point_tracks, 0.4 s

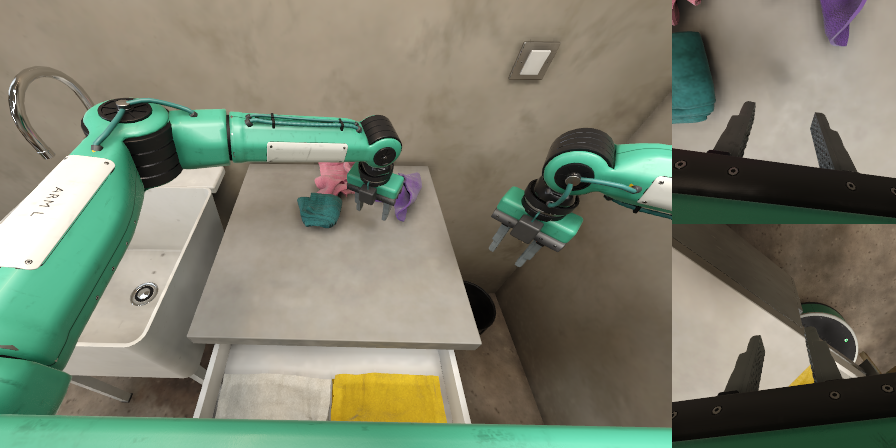R 329 53 544, 0 66 75, 71 52 -46, 40. L 88 -34 688, 6 55 83, 88 37 -31, 56. Base. Camera 1458, 0 -66 -75
0: (541.3, 206.4, 0.455)
1: (491.9, 242.0, 0.558)
2: (523.4, 260.1, 0.530)
10: (374.2, 174.5, 0.588)
11: (386.1, 214.4, 0.677)
12: (357.4, 203.3, 0.700)
base: (0.000, 0.000, 0.000)

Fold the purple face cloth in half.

0: (552.5, 203.6, 0.454)
1: (500.4, 241.4, 0.556)
2: (534.1, 256.0, 0.533)
10: (400.6, 170.1, 0.624)
11: (410.1, 204.5, 0.718)
12: (380.3, 199.4, 0.734)
